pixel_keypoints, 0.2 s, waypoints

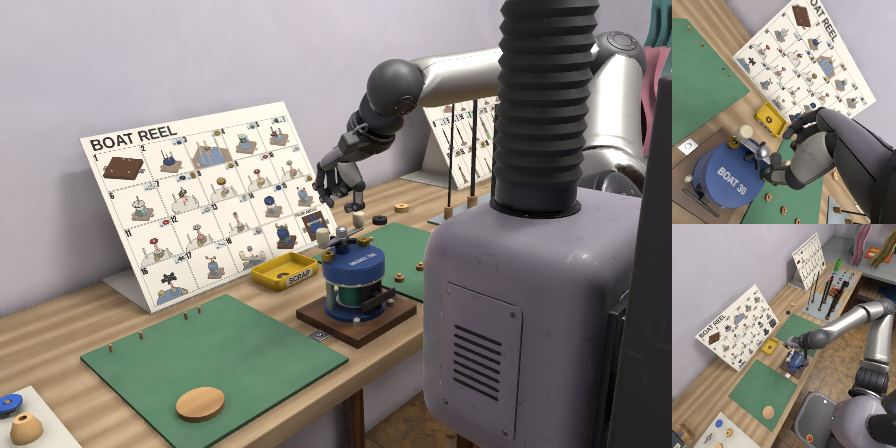R 6 -19 825, 6 94 34, -69 -21 69, 13, tips 15 21 91, 14 58 92, 5 36 63, -8 34 56. Base. Camera 429, -5 -94 -35

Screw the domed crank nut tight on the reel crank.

R499355500516480508491477494t500500500i500500500m500500500r500500500 B500500500
